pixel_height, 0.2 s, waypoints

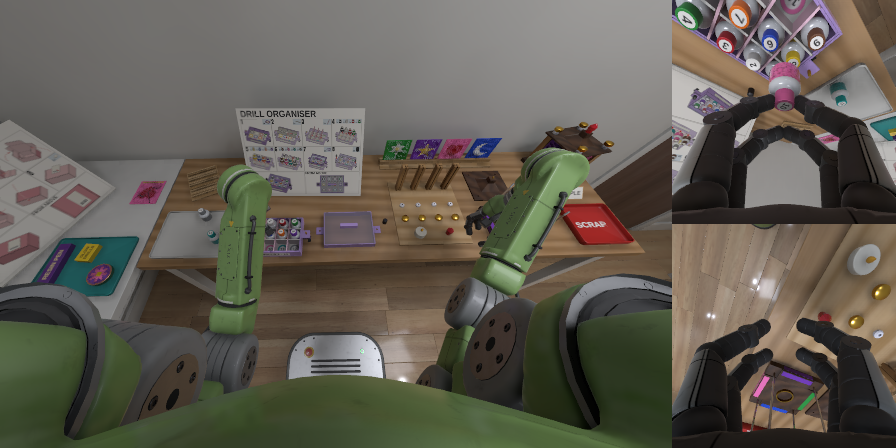R 417 566 314, 0 100 0, -50 0 87, 26, tips 18 -21 146, 18 21 147, -18 21 147, -18 -21 147. L -254 542 370, -33 86 38, -75 1 -67, 15, tips 18 16 146, 18 -15 146, -18 -6 143, -18 6 143. Base. Camera 685, 0 85 53, 100 0 0

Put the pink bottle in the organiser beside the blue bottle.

R480233119500500500501t500500501i500501500m500501500r500499500 L256226122499495499485t500487495i500520491m500510495r500491495 B500500500
